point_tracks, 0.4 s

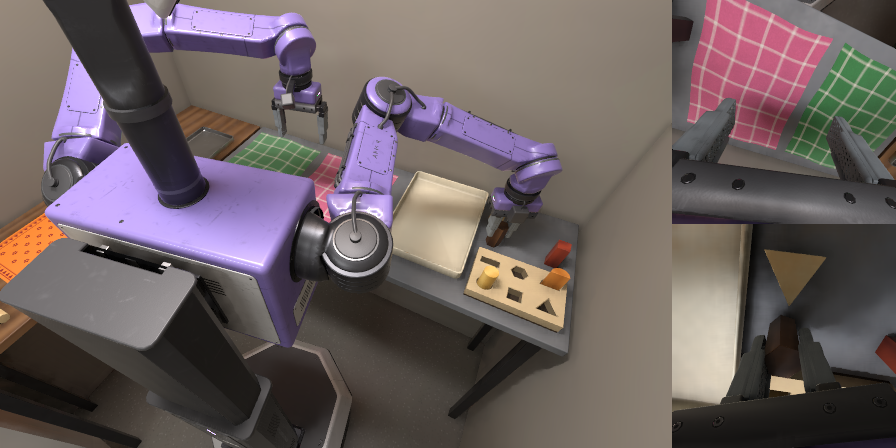R 407 15 824, 2 65 76, 99 7 -9, 31. L -81 -219 799, 2 65 76, -96 -21 21, 94. Base. Camera 693, -2 -65 -76
0: (517.4, 194.7, 0.732)
1: (487.6, 228.4, 0.826)
2: (508.9, 229.9, 0.821)
10: (296.1, 84.4, 0.708)
11: (279.8, 129.0, 0.810)
12: (323.9, 136.2, 0.787)
base: (0.000, 0.000, 0.000)

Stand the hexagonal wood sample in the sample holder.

0: (523.8, 187.9, 0.709)
1: (499.0, 223.9, 0.801)
2: (507.6, 224.4, 0.800)
